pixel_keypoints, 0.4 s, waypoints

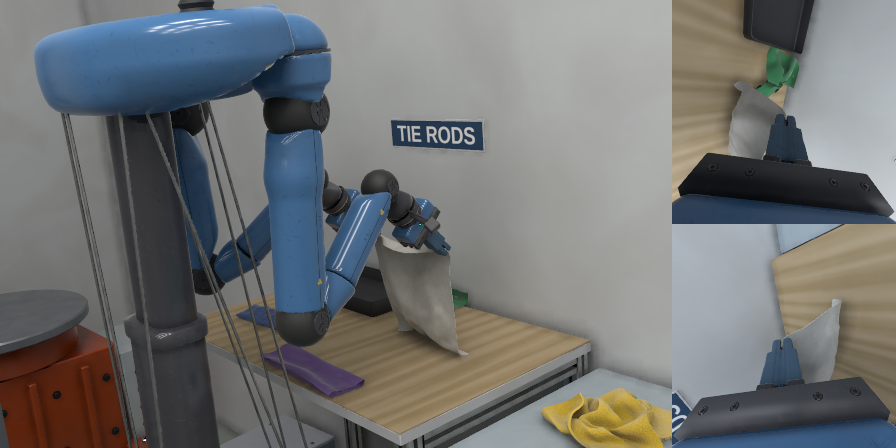R 225 51 1665, 62 54 56, -49 83 -26, 2. L 86 24 1845, 62 54 56, 49 -83 26, 3. Base. Camera 1544, -9 -97 -22

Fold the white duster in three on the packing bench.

R571480499605523498601532499 L503464499536503498533511499 B500500500
